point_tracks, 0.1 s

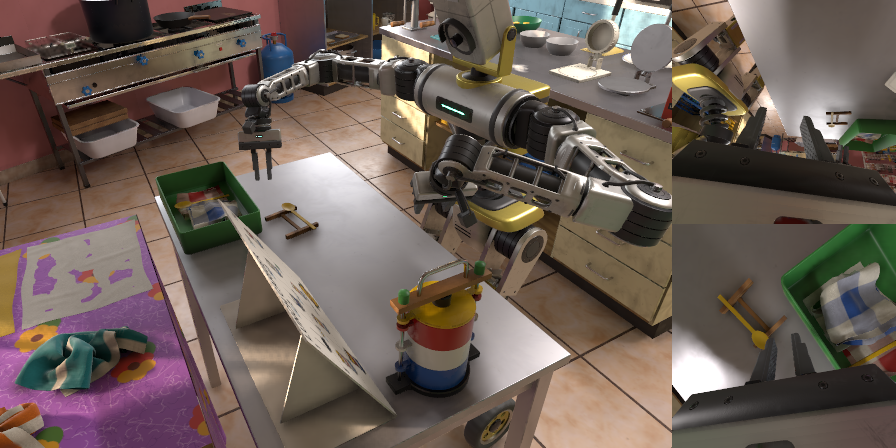R -196 -131 1357, 5 97 24, -100 7 -5, 22. L 196 -36 1027, -4 35 93, -99 9 -8, 48. Base. Camera 757, -4 -83 -56
0: (258.5, 129.6, 1.328)
1: (270.1, 174.0, 1.358)
2: (254.7, 175.0, 1.355)
10: (445.3, 179.8, 0.914)
11: (414.6, 206.7, 1.024)
12: (447.1, 203.8, 1.029)
base: (0.000, 0.000, 0.000)

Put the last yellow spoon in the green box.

0: (265.7, 133.2, 1.324)
1: (279.7, 177.0, 1.357)
2: (264.2, 179.1, 1.349)
10: (445.4, 179.8, 0.914)
11: (414.6, 206.8, 1.023)
12: (447.1, 203.8, 1.029)
